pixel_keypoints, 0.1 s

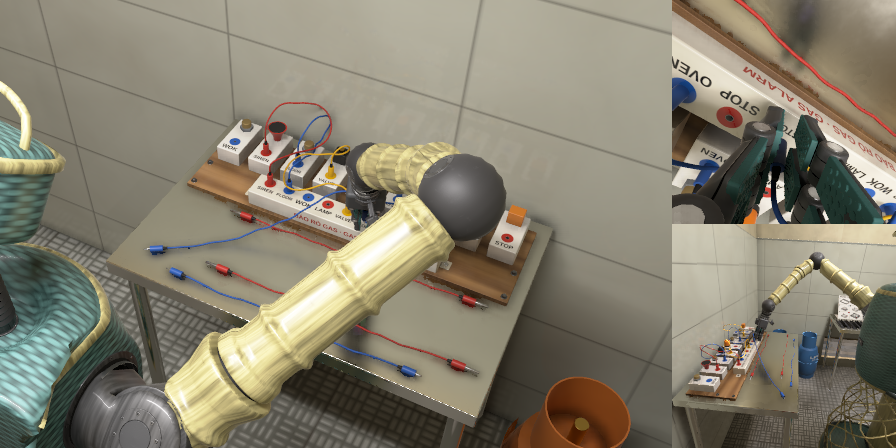R 62 -14 1735, 0 42 91, -99 -11 5, 13. Base. Camera 2198, 4 -69 -72

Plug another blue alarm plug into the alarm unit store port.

R533444509536482509527481509 B500500500
